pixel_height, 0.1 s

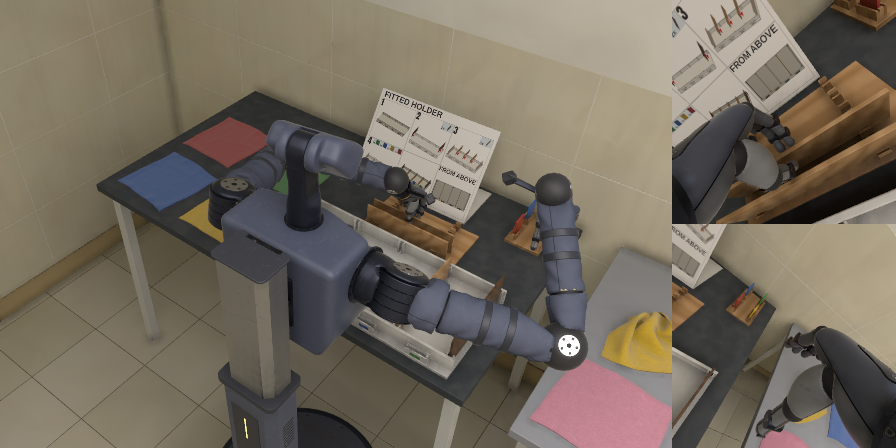R 511 1017 1148, 0 100 0, 59 0 81, 96, tips 15 -12 123, 21 106 124, 4 106 125, -13 107 122, -28 104 102. L 259 1272 1488, 0 100 0, -60 0 -80, 17, tips 15 -31 124, 24 -63 125, 7 -63 125, -10 -40 66, -21 -39 59. Base. Camera 1336, 2 66 75, 100 -2 0

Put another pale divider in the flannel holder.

L413217064500500500498t500498500i500502500m500502500r500500500l500500500 B500500500
